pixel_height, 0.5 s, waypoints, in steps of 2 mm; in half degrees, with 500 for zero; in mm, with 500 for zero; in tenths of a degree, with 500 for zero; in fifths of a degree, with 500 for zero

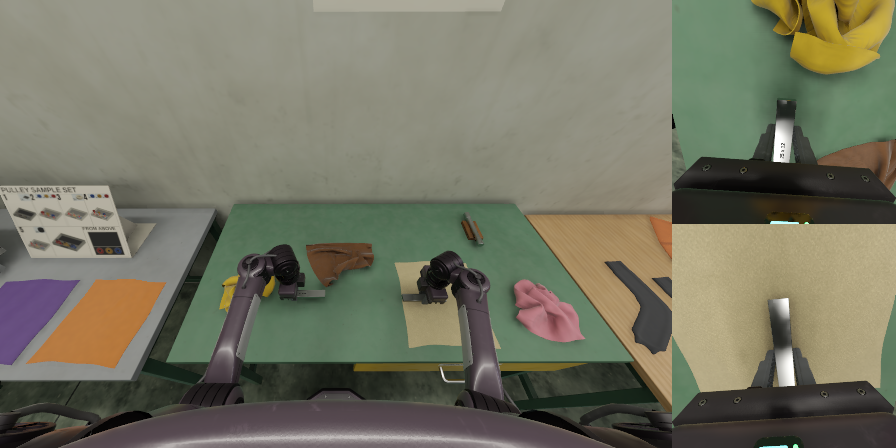R 305 752 322, 0 100 0, -1 0 -100, 25. L -141 723 323, 0 100 0, 0 0 100, 25. Base. Head 0 49. Camera 1652, 0 75 66, 100 0 0

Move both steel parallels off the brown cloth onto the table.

R423295449500501500476 L284313464500500500475 B500500500 E499499
